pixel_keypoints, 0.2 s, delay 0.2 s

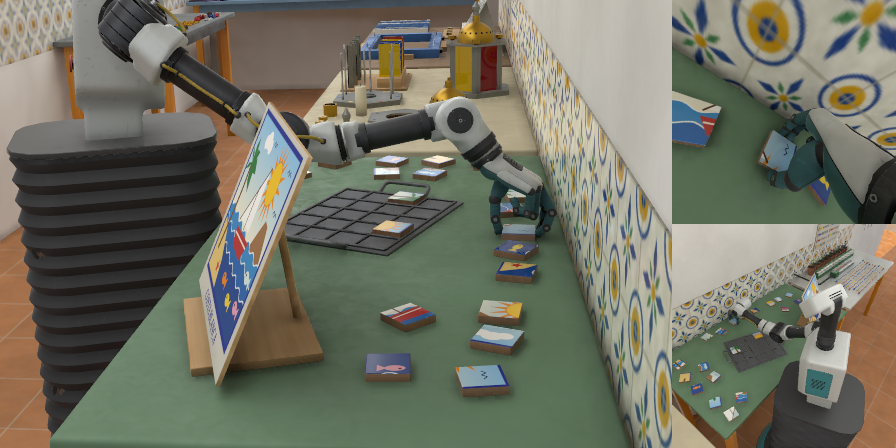R 322 6 1648, 5 95 30, 97 3 -23, 54, tips 15 11 124, 24 81 126, 6 80 125, -10 40 66, -21 39 60. Base. Camera 1341, -4 -95 -31

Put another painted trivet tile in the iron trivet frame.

R682397499665496498698497500t501516498i499492498m500493499r500500495l501500497 B500500500
